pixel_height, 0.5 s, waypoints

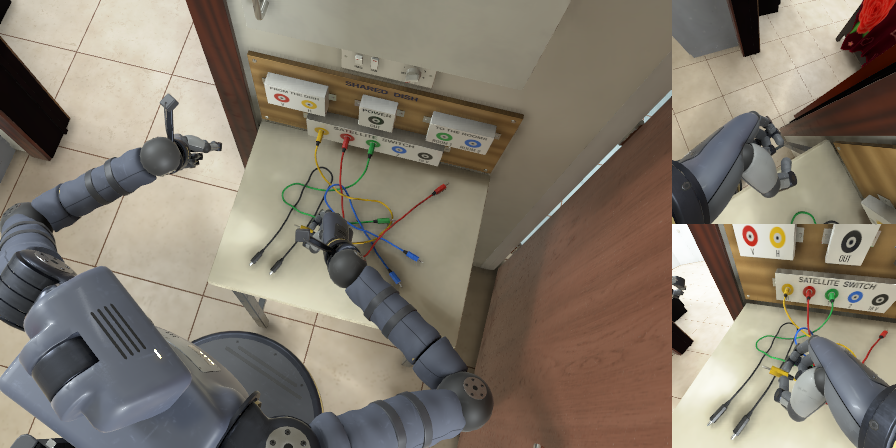R -59 1292 406, -55 83 10, 35 12 93, 0, tips 18 37 105, 19 57 108, 6 44 63, -10 43 56, -22 42 51. L -271 1251 598, 68 67 30, 73 -57 -39, 11, tips 17 -29 107, 17 -65 108, 7 -43 74, -10 -40 66, -21 -39 59. Base. Camera 1368, 0 95 31, 100 0 0

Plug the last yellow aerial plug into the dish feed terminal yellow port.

R303200122488556514501t505528478i507473477m500500500r500500500l500500500 L229144111506508486501t501501500i500500500m500500500r500500500l501500499 B500500500
